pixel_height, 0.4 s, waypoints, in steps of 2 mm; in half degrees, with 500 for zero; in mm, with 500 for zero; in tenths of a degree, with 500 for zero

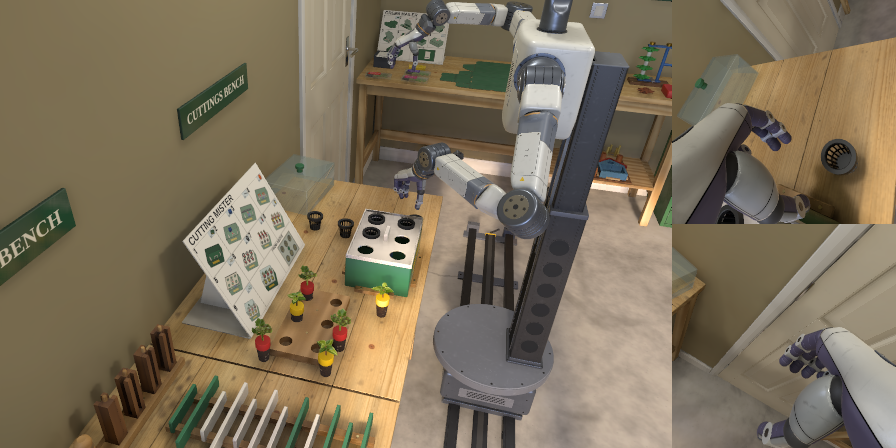R 264 590 2015, 0 100 0, -97 0 26, 65, tips 15 7 125, 21 87 125, 4 87 125, -12 88 122, -27 88 109. L 250 834 1439, 0 100 0, 46 0 -89, 58, tips 15 -10 124, 24 -83 126, 7 -83 125, -10 -41 66, -21 -40 59. Base. Camera 1771, 1 54 84, 100 -2 0

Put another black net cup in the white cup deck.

R402065590t500500500i500500500m500500500r500500500l500502500 L416208443500495500499t500500500i500500500m500500500r500500500l500500501 B500500500
